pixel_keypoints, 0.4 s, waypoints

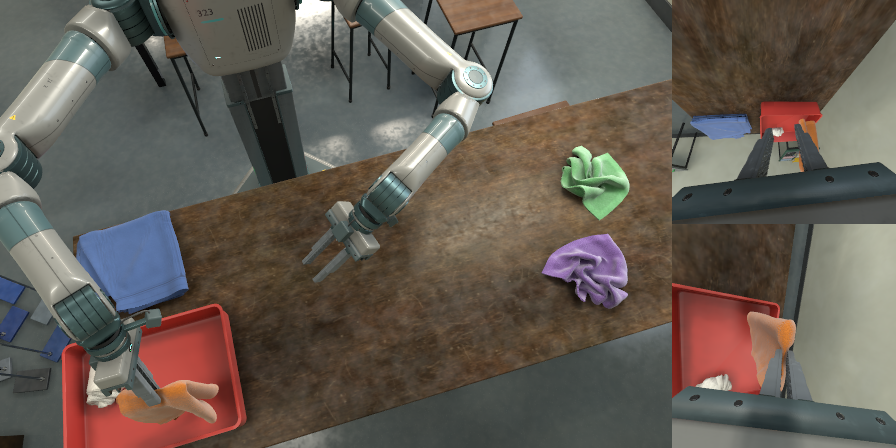R -365 342 866, 16 77 62, 22 59 -78, 9. L -51 103 1006, -61 63 48, 51 78 -37, 39. Base. Camera 1238, -4 -40 -91

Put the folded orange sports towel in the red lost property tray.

R307722566332761557331776563 L509517500 B500500500
